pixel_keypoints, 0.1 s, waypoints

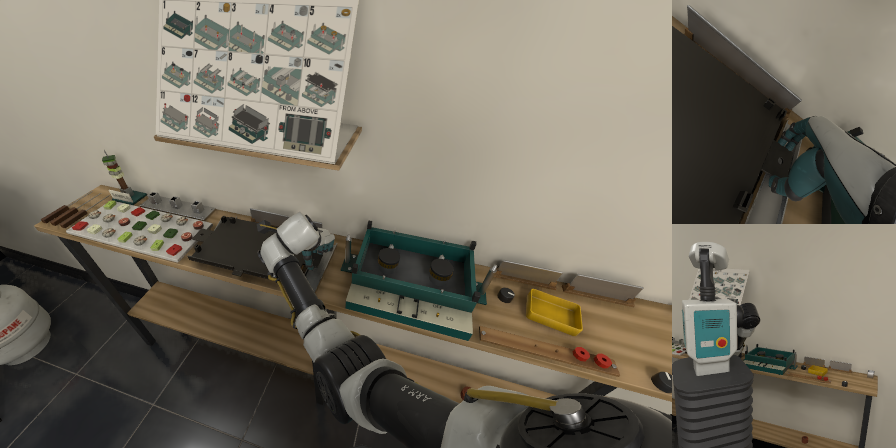R -62 98 854, 0 76 65, 30 -62 72, 45, tips 14 16 124, 24 75 126, 6 76 125, -10 42 57, -22 41 52. Base. Head -28 40. Camera 662, 1 -76 -65

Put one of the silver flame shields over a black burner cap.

R474502500473559507479540494t502511498i500494499m499494499r500500500l501499500 B500500501 E502498
